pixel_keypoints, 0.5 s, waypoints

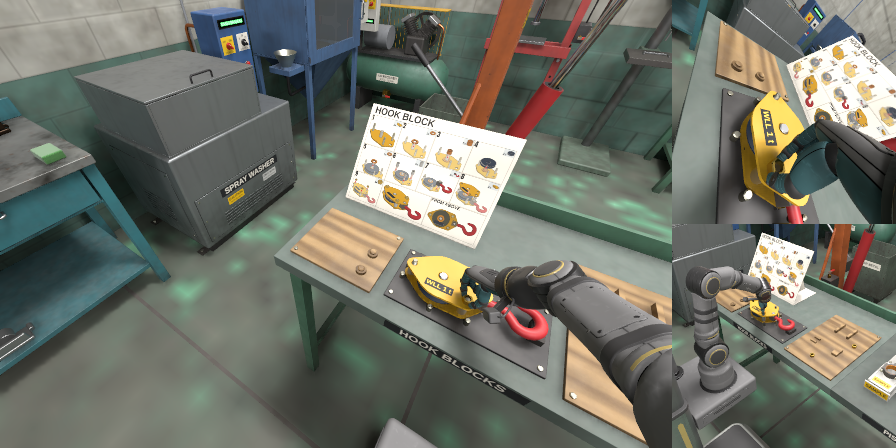R 278 157 595, -1 73 69, -20 -67 71, 6, tips 12 26 104, 13 53 105, 6 37 55. Base. Camera 589, 0 -72 -70

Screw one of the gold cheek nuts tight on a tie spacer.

R652557499629615506632605494t503515495i502484495m500501497 B500500500
